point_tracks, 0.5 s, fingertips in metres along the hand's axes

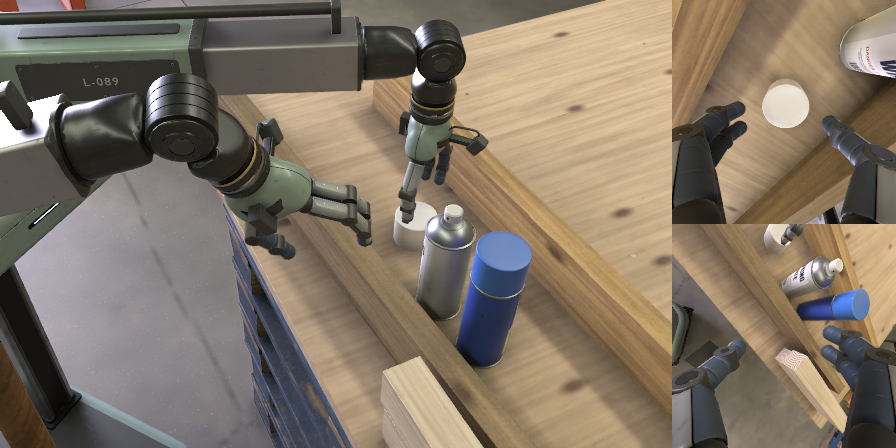R -15 16 818, 49 45 75, 87 -26 -41, 82, tips 0 -50 146, 12 49 147, -12 49 147. L 128 -47 1094, -1 71 71, -46 63 -63, 82, tips 0 50 145, 12 -49 147, -12 -49 147. Camera 833, 1 -71 -71
0: (261.5, 186.1, 0.728)
1: (283.4, 248.7, 0.839)
2: (361.5, 225.9, 0.797)
3 thumb: (0.000, -0.050, 0.146)
4 index: (0.012, 0.049, 0.147)
5 middle: (-0.012, 0.049, 0.147)
10: (427.9, 128.1, 1.009)
11: (406.6, 212.5, 1.062)
12: (432.4, 172.2, 1.126)
13 thumb: (0.000, 0.050, 0.145)
14 index: (0.012, -0.049, 0.147)
15 middle: (-0.012, -0.049, 0.147)

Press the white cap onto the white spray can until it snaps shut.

0: (261.2, 185.8, 0.728)
1: (282.9, 248.5, 0.839)
2: (361.5, 225.6, 0.797)
10: (421.8, 158.6, 1.046)
11: (401.9, 238.3, 1.099)
12: (426.6, 198.6, 1.162)
13 thumb: (0.000, 0.046, 0.145)
14 index: (0.012, -0.046, 0.147)
15 middle: (-0.012, -0.046, 0.147)
